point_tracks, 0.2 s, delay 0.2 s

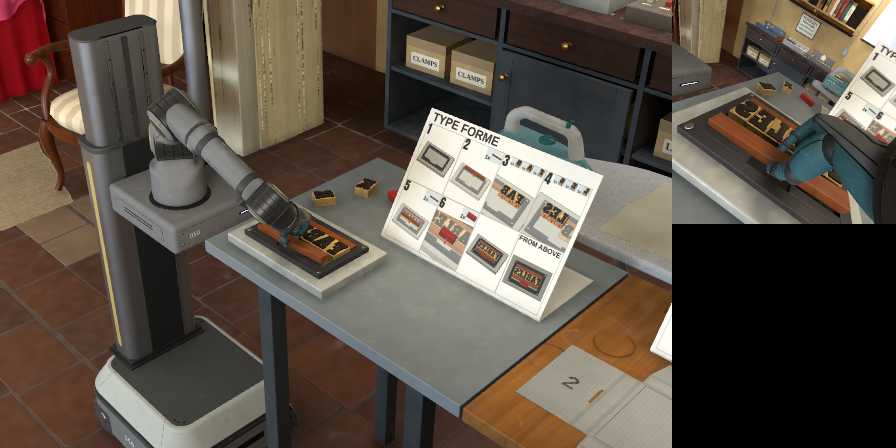R -93 33 1808, -17 67 73, 70 -44 56, 7, tips 14 26 104, 14 54 105, 5 38 52. Base. Camera 1044, 0 -84 -53
0: (298.8, 199.8, 1.721)
1: (286.4, 241.7, 1.801)
2: (295.7, 236.0, 1.816)
3: (0.014, 0.026, 0.104)
4: (0.014, 0.054, 0.105)
5: (0.005, 0.038, 0.052)
base: (0.000, 0.000, 0.000)

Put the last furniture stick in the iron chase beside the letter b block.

0: (300.8, 203.6, 1.721)
1: (287.8, 242.9, 1.805)
2: (294.7, 238.7, 1.816)
3: (0.015, 0.039, 0.100)
4: (0.015, 0.041, 0.101)
